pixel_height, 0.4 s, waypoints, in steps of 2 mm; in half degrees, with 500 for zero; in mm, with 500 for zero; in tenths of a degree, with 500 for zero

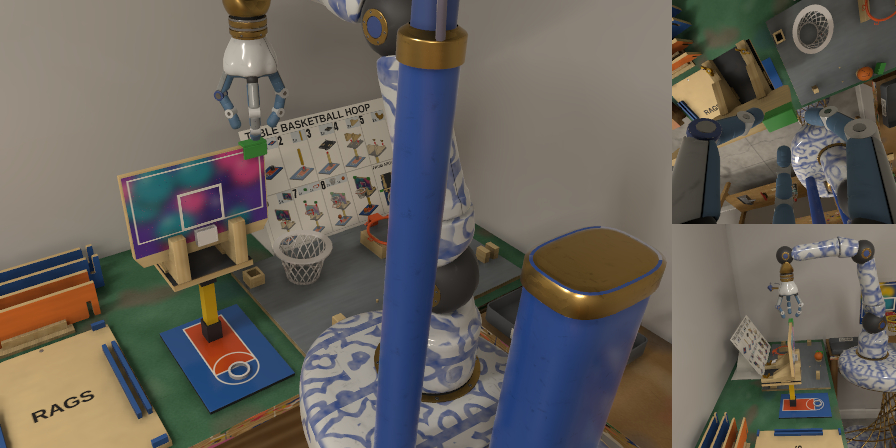R -133 420 995, 0 100 -1, 94 -1 -35, 52, tips 0 -34 147, 30 17 146, -30 17 147. Base. Camera 1657, 1 53 85, 100 -1 0

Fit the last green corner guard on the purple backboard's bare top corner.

R265097639500441501502t500499500i501501500m499500500 B500500500
